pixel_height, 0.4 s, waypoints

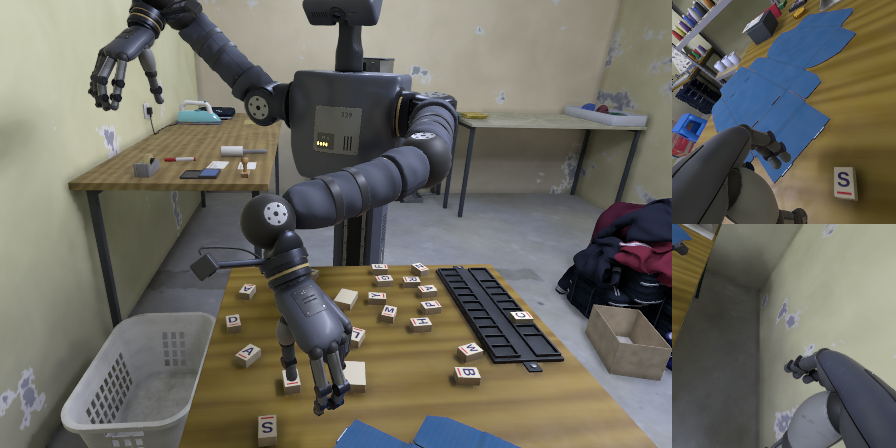R -382 98 845, 0 100 0, -38 0 -93, 96, tips 15 -12 123, 21 106 124, 4 106 125, -13 107 122, -28 104 102. L -25 404 430, 0 100 0, -66 1 75, 54, tips 15 -12 124, 23 -81 125, 6 -81 126, -10 -40 66, -22 -39 60. Base. Camera 465, 1 38 93, 100 -3 0

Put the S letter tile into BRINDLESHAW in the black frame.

L273400054500553500500t500500500i500500500m500500500r500500500l501500499 B500500500
